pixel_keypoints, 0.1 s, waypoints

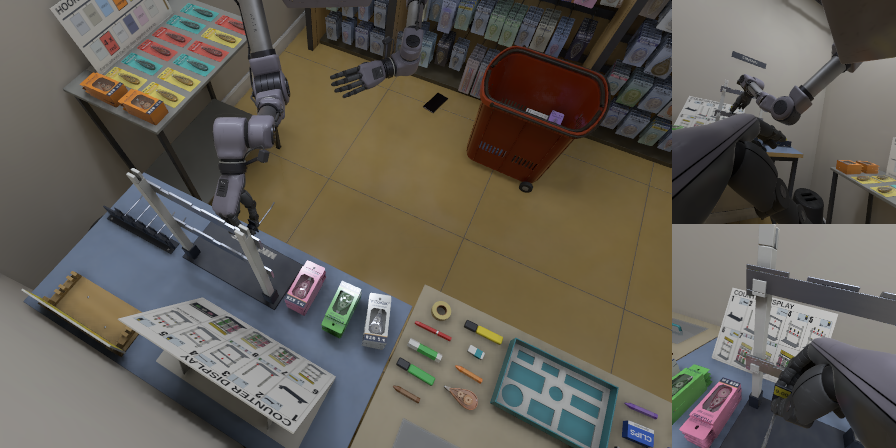R -202 8 971, 35 66 67, -48 74 -47, 7, tips 15 35 124, 21 58 125, 5 57 125, -12 43 56, -28 41 51. L 18 -479 1322, -87 10 47, 39 -44 81, 96, tips 15 12 123, 26 -105 124, 5 -106 125, -16 -106 122, -40 -102 103. Base. Camera 1072, -1 -48 -88

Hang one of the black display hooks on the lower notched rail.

R389470475419517475414527479t502520492i499490496m500489494r500499500l500500500 L538265500511277500498285501 B500499500
